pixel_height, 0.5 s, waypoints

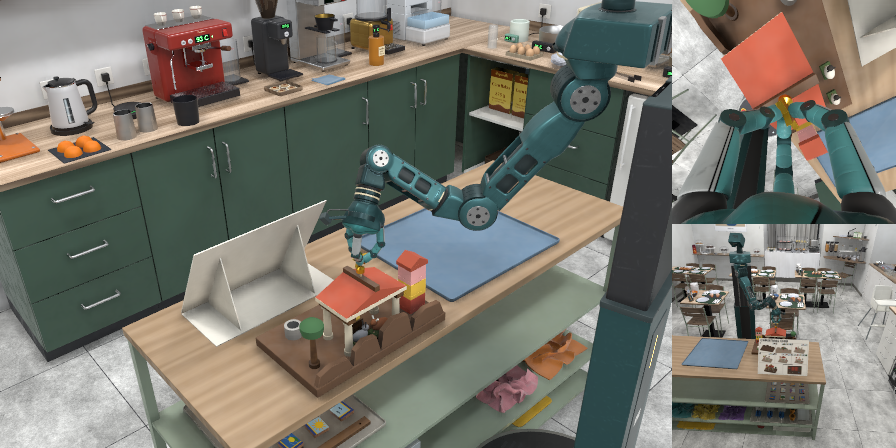R 26 854 1353, -7 100 7, 36 -4 93, 7, tips 0 -10 151, 13 7 152, -9 5 150. Base. Camera 1111, -2 49 87, 100 4 0

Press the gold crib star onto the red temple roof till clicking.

R361261246500500500493t500506497i486492492m510494494 B500500500
